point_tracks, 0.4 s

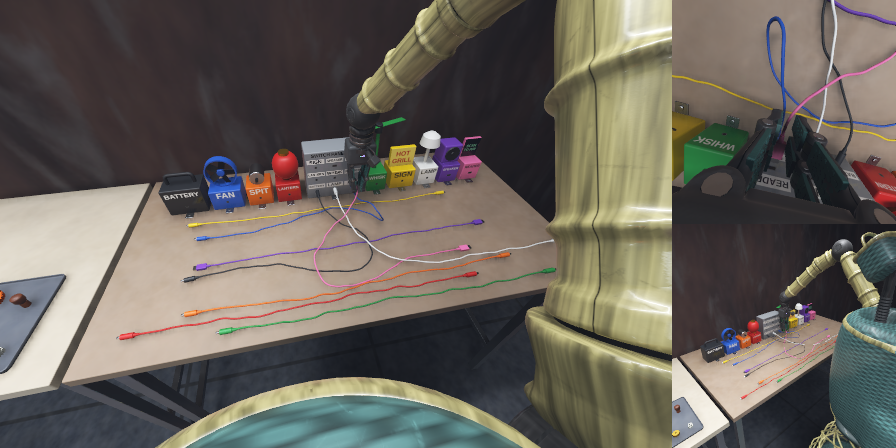R 66 -130 847, -1 67 74, -98 14 -14, 16. Base. Head -13 44. Camera 590, 0 -71 -70
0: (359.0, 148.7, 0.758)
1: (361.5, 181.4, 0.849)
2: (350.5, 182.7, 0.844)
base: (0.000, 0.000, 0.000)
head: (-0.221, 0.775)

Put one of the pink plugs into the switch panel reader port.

0: (358.8, 146.4, 0.765)
1: (358.7, 179.2, 0.855)
2: (352.6, 179.9, 0.853)
